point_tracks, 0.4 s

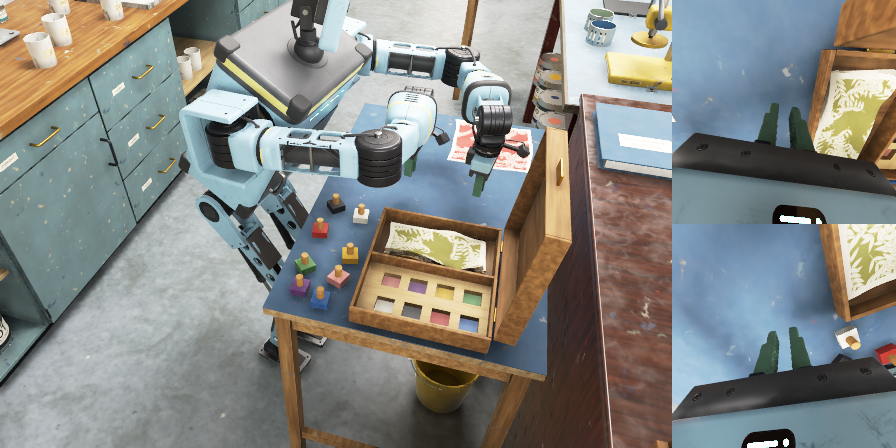R 202 -149 1473, 0 74 68, -44 61 -66, 16. L 371 -91 1407, 1 74 68, -44 61 -66, 16. Base. Camera 996, 0 -74 -67
0: (413.1, 130.6, 1.392)
1: (411.3, 164.5, 1.485)
2: (406.7, 171.8, 1.461)
10: (486.0, 150.1, 1.326)
11: (475.7, 192.2, 1.395)
12: (479.4, 184.3, 1.419)
base: (0.000, 0.000, 0.000)

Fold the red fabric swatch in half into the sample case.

0: (413.3, 130.6, 1.392)
1: (411.5, 164.5, 1.485)
2: (406.8, 171.8, 1.461)
10: (486.1, 150.1, 1.326)
11: (475.8, 192.2, 1.396)
12: (479.5, 184.3, 1.419)
base: (-0.009, 0.063, 0.039)
